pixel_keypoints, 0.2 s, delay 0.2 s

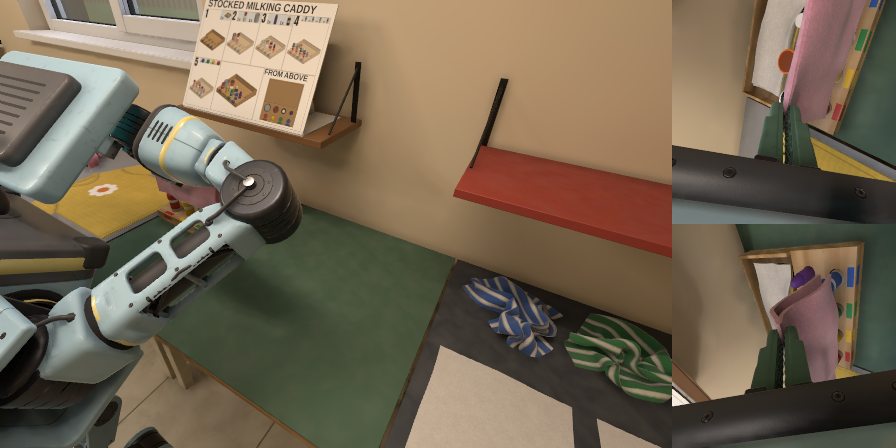R -325 -120 774, 14 23 96, -40 90 -16, 4. L -506 -188 856, 45 34 83, -41 90 -15, 4. Base. Camera 607, 5 -82 -57

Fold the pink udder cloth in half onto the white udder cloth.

R340386543375402536372411541 L273352537319383537322375532
